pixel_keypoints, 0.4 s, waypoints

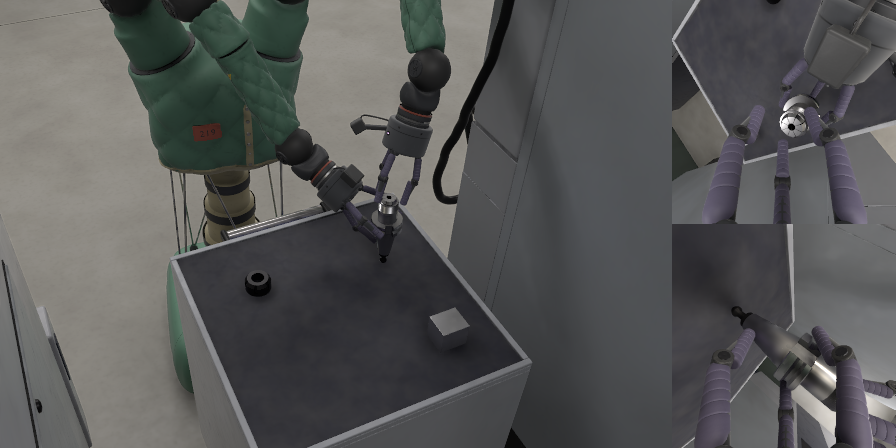R 95 10 1453, 74 68 -2, 67 -72 17, 73. L 99 -57 1382, -28 89 37, -40 -46 79, 53. Camera 1897, 2 -74 -67

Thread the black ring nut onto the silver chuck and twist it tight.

R502445500533527501559485499 L545381468519457477542489462
